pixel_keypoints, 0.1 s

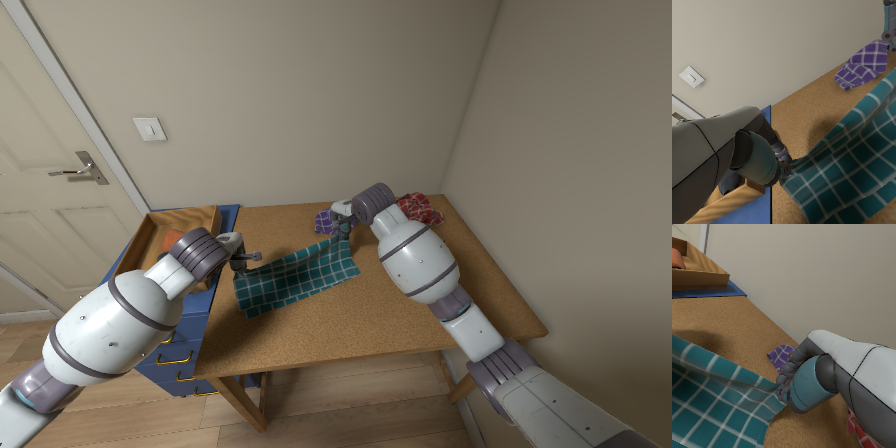R 19 32 839, -4 69 72, -38 -67 63, 0, tips 22 53 151, 31 70 154, 6 70 154. L -278 126 734, -4 69 73, 24 71 -66, 0, tips 20 -52 152, 28 -67 155, 5 -66 154. Base. Head -6 41. Camera 1507, 0 -75 -66

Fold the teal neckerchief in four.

R504473534504516527501510527t502517493i499486494m501494497 L394522538404566530404558530t504478491i500519492m501507497 B500500500
